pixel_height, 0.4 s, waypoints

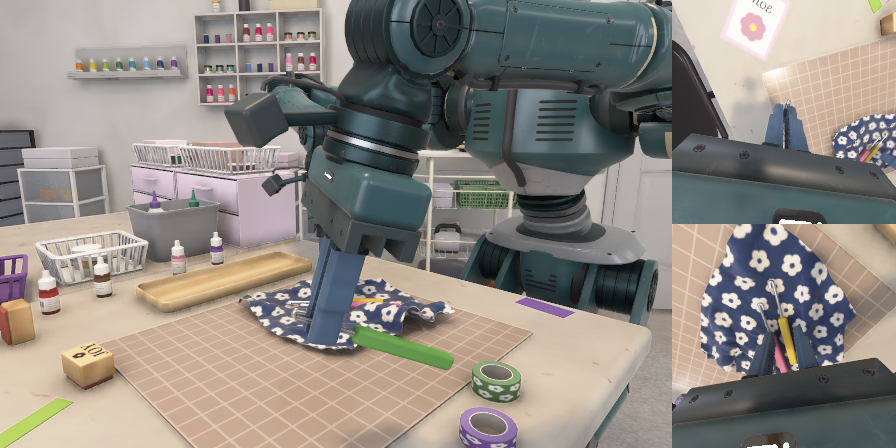R -14 213 652, 1 100 -1, 4 1 100, 26. L -11 139 308, -26 96 3, -29 -11 95, 5. Base. Camera 271, 0 21 98, 100 1 0

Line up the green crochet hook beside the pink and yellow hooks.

R326272058501499501500 L322321132500500500495 B500500500
